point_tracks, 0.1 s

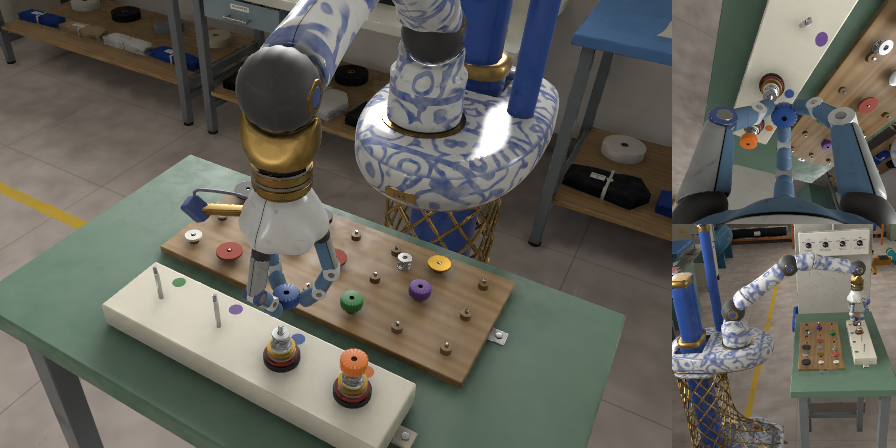R -56 78 702, -3 78 63, 55 -51 66, 26, tips 0 -21 147, 18 10 147, -18 11 146. Base. Camera 1498, 2 -79 -62
0: (282.3, 208.0, 0.627)
1: (272.9, 305.0, 0.687)
2: (297.2, 281.1, 0.717)
3: (0.000, -0.021, 0.147)
4: (0.018, 0.010, 0.147)
5: (-0.018, 0.011, 0.146)
base: (0.000, 0.000, 0.000)

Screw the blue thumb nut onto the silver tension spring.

0: (276.2, 224.9, 0.619)
1: (271.4, 318.1, 0.683)
2: (287.1, 301.0, 0.704)
3: (0.000, -0.015, 0.145)
4: (0.011, 0.007, 0.144)
5: (-0.012, 0.007, 0.144)
